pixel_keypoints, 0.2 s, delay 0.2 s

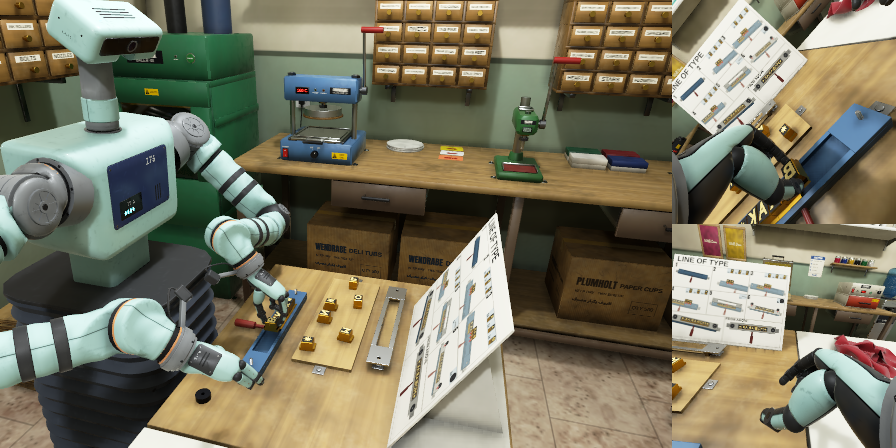R -145 246 754, 33 52 79, 84 22 -49, 22, tips 13 15 105, 13 64 105, 5 37 62. L -134 205 980, -2 92 40, -97 -12 23, 11, tips 13 -22 104, 13 -53 105, 5 -38 53. Base. Camera 631, 1 -92 -40

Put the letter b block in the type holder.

R371691500402717498420730501t500500500i500500500m500500499 L434576506433648504441650507t501483495i503516494m500500500 B500500500
